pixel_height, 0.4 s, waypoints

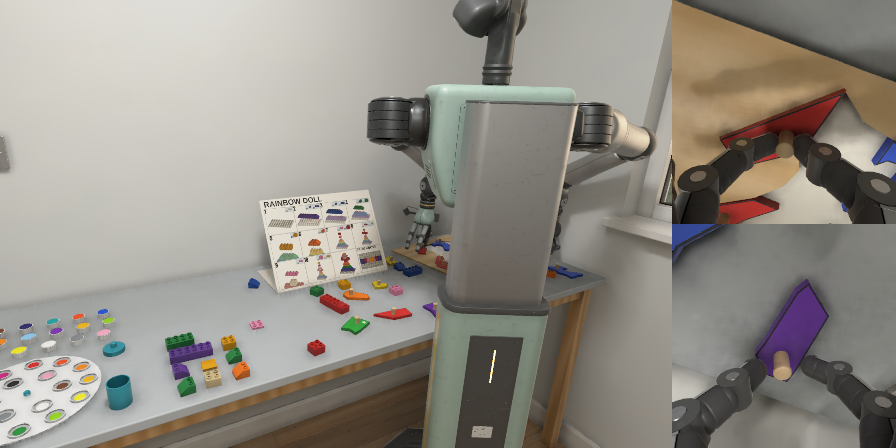R 816 579 1548, 2 98 21, -92 -6 39, 24, tips 0 -22 145, 23 100 132, 0 20 147, -23 102 129. L 359 569 1584, -4 100 -5, 62 6 78, 8, tips 0 15 145, 23 -83 142, 0 -11 146, -23 -88 141. Base. Camera 608, 1 30 95, 100 -3 0

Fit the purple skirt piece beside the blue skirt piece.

R540251029500500500501t500500500i500504496m500500500r500500500 L421244035500500500492t500495498i500500500m500508497r500500500 B500500500
